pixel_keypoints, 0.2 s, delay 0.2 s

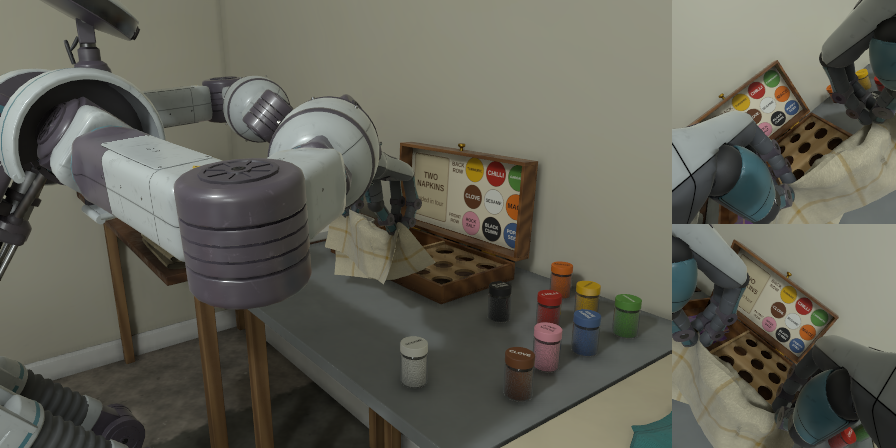R 109 4 1092, 15 92 37, 73 -35 59, 0, tips 23 56 150, 31 68 153, 6 68 153. L 24 -33 1226, 18 93 33, -92 28 -28, 0, tips 23 -54 151, 31 -70 154, 6 -67 152. Base. Camera 497, -4 -96 -28

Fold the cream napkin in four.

R545409529549498532555492533t502519492i498484493m500493497 L496391530504471529512467527t501479490i498518493m500505498 B500500500
